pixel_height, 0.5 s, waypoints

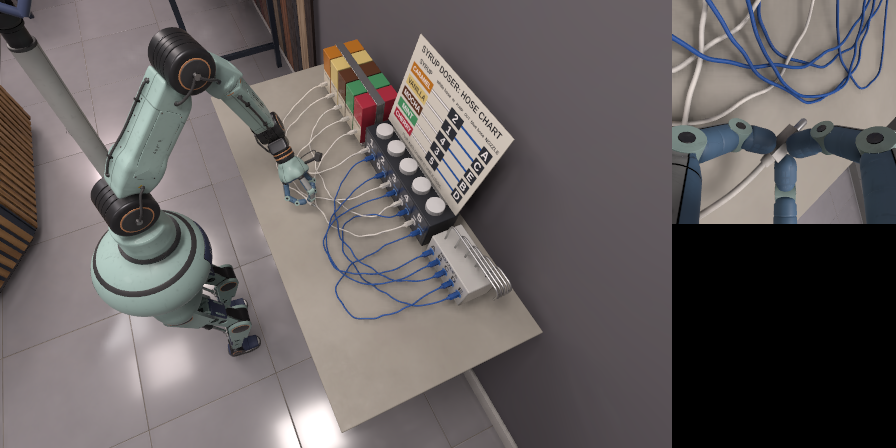R -87 1004 652, 44 74 -51, -43 -33 -84, 12, tips 0 -16 132, 10 5 130, -13 9 133. Base. Camera 1086, 0 87 49, 100 1 0

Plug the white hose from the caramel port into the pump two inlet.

R321190091502458495488t500504498i499500500m504495497 B500500500
